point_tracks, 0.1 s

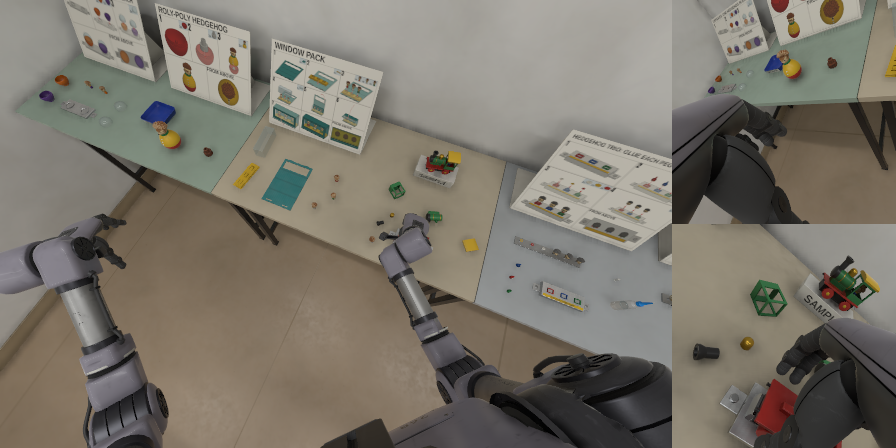R 232 31 882, 2 37 93, 38 -86 33, 61, tips 15 9 124, 24 85 126, 5 85 126, -11 40 66, -27 37 59. L -553 49 658, 0 36 93, 36 87 -34, 96, tips 15 12 123, 26 -105 124, 5 -106 125, -16 -106 122, -40 -102 103. Base. Camera 882, 0 -36 -93
0: (412.0, 218.5, 0.770)
1: (399.3, 242.5, 0.868)
2: (406.4, 221.8, 0.895)
3: (0.015, 0.009, 0.124)
4: (0.024, 0.085, 0.126)
5: (0.005, 0.085, 0.126)
6: (-0.011, 0.040, 0.066)
7: (-0.027, 0.037, 0.059)
10: (73.9, 225.8, 0.547)
11: (120.1, 263.3, 0.639)
12: (116.4, 222.7, 0.678)
13: (0.015, 0.012, 0.123)
14: (0.026, -0.105, 0.124)
15: (0.005, -0.106, 0.125)
16: (-0.016, -0.106, 0.122)
17: (-0.040, -0.102, 0.103)
base: (0.000, 0.000, 0.000)

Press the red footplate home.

0: (413.6, 217.1, 0.761)
1: (400.7, 241.6, 0.859)
2: (407.7, 220.7, 0.886)
5: (0.005, 0.086, 0.126)
10: (73.9, 225.8, 0.547)
11: (120.2, 263.3, 0.639)
12: (116.5, 222.7, 0.678)
